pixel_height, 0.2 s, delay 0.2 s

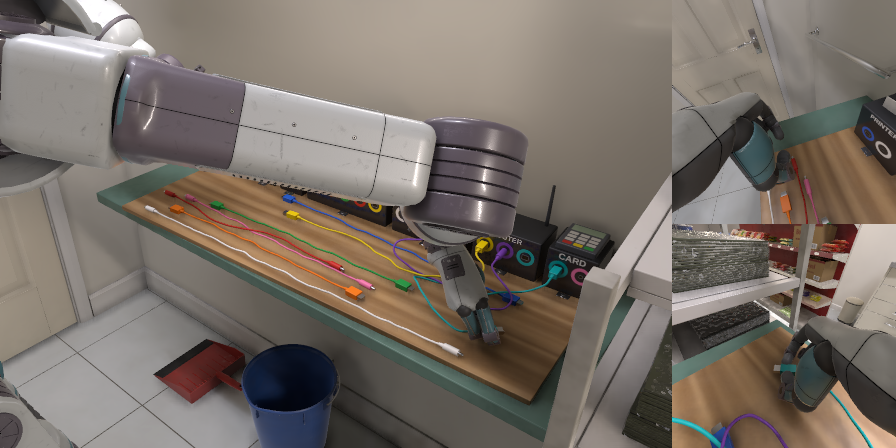R 266 708 824, 45 89 -7, -13 -1 -99, 0, tips 21 44 133, 29 74 137, 9 56 78. L -405 581 1347, 15 96 24, 83 2 -56, 11, tips 24 -36 133, 26 -81 135, 8 -54 93. Base. Camera 730, 0 51 86, 100 0 0

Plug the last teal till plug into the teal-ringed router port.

R489337012500505500499t504514493i501485491m500500499 L165147149500500500499t500499499i500500500m500500500 B500500500
